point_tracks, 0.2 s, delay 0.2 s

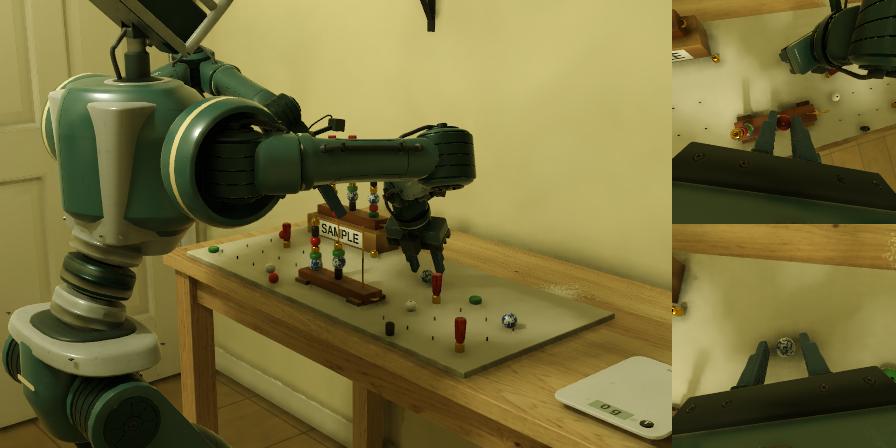R 177 83 1765, 26 72 64, 87 12 -48, 42. L 3 -28 1692, 49 80 34, 24 25 -94, 20. Base. Camera 590, -1 -96 -26
0: (413.6, 221.2, 1.688)
1: (411.8, 263.6, 1.780)
2: (441.0, 268.1, 1.750)
10: (304.1, 154.8, 1.652)
11: (339.3, 210.6, 1.674)
12: (334.2, 205.6, 1.711)
base: (0.000, 0.000, 0.000)

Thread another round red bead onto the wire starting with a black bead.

0: (413.5, 227.0, 1.691)
1: (411.7, 269.0, 1.783)
2: (440.9, 273.5, 1.754)
10: (304.2, 176.6, 1.662)
11: (338.8, 231.5, 1.686)
12: (334.4, 226.7, 1.719)
